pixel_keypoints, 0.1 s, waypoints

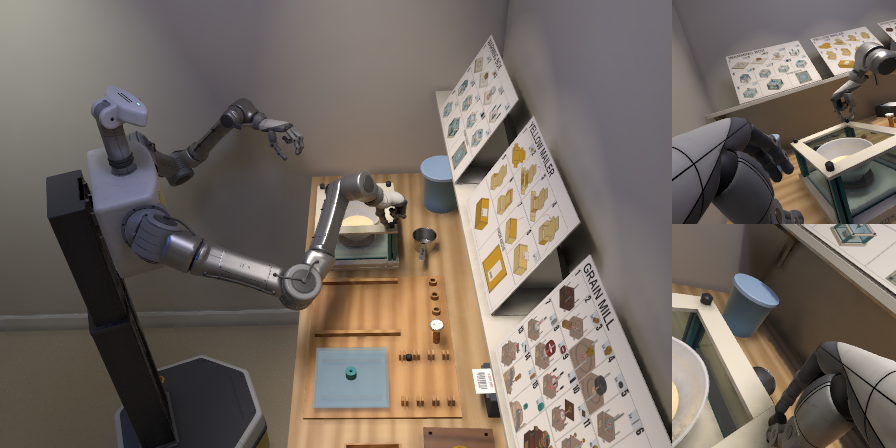R 175 -7 1981, 13 75 65, 86 -41 30, 7, tips 15 32 135, 17 61 136, 7 48 72, -11 45 64. L -158 -246 2221, 42 89 18, -87 33 38, 40, tips 14 -23 134, 26 -79 135, 7 -79 135, -11 -43 71. Base. Camera 1432, -6 -78 -63

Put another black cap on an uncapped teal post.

R552450501552498501557495500t499507498i501494498m500500500r500500500 L439346500448397499460390501t500499500i499499500m500500500r500500499
